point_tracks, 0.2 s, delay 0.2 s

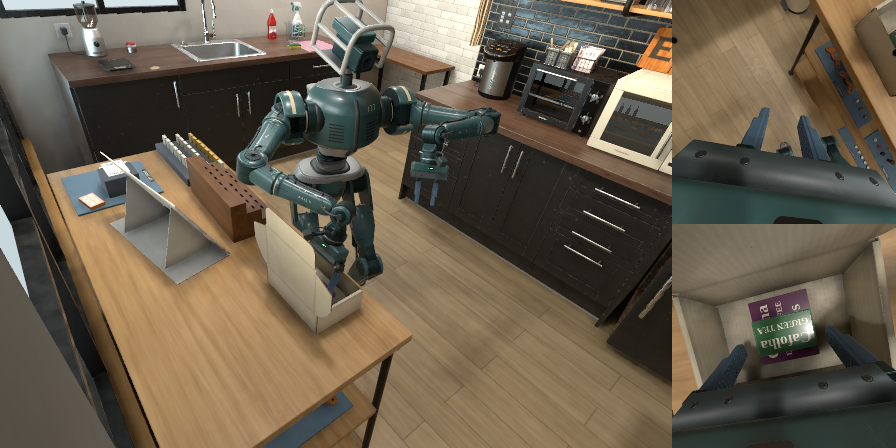R -54 151 1141, -35 86 36, -63 -50 59, 110. L 286 -74 1265, -10 97 22, -99 -11 3, 40. Base. Camera 875, 7 -80 -60
0: (330.9, 240.1, 1.098)
1: (330.3, 288.5, 1.102)
2: (303.4, 262.4, 1.179)
10: (429.1, 162.6, 1.239)
11: (414.1, 198.9, 1.266)
12: (432.9, 200.9, 1.264)
base: (0.000, 0.000, 0.000)

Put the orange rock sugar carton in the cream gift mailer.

0: (327.4, 209.7, 1.074)
1: (327.5, 259.3, 1.079)
2: (299.8, 234.9, 1.155)
10: (429.1, 162.6, 1.239)
11: (414.2, 198.9, 1.266)
12: (432.9, 200.9, 1.264)
